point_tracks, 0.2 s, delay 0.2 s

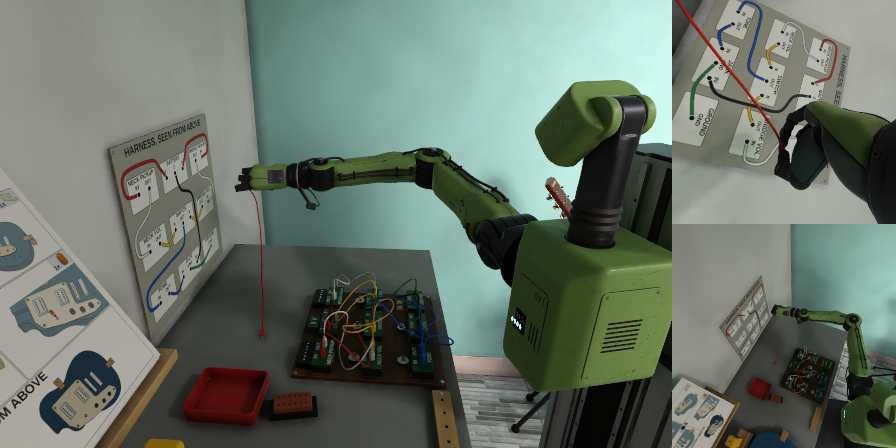R -252 -111 1158, -76 -5 65, -66 8 -75, 0, tips 17 35 106, 23 54 108, 7 45 63, -10 43 55. Base. Camera 1412, -2 -92 -38
0: (270.8, 180.9, 1.079)
1: (244.5, 181.7, 1.165)
2: (238.5, 181.8, 1.150)
3: (0.017, 0.035, 0.106)
4: (0.023, 0.054, 0.108)
5: (0.007, 0.045, 0.063)
6: (-0.010, 0.043, 0.055)
base: (0.000, 0.000, 0.000)

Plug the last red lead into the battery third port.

0: (261.8, 156.0, 1.021)
1: (233.8, 159.5, 1.105)
2: (227.3, 159.6, 1.089)
3: (0.019, 0.045, 0.101)
4: (0.021, 0.045, 0.102)
